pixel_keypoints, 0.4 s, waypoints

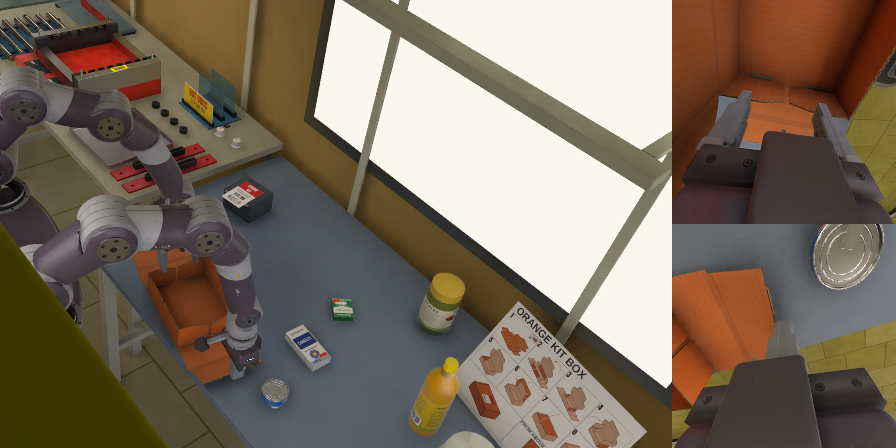R -229 343 1562, -17 74 65, 52 63 -58, 0. L -405 95 1744, -17 73 66, -83 26 -50, 77. Base. Camera 1358, 17 -74 -65

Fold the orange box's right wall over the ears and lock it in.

R400629487393672490398685488 L343506502323566501361549503 B500500500
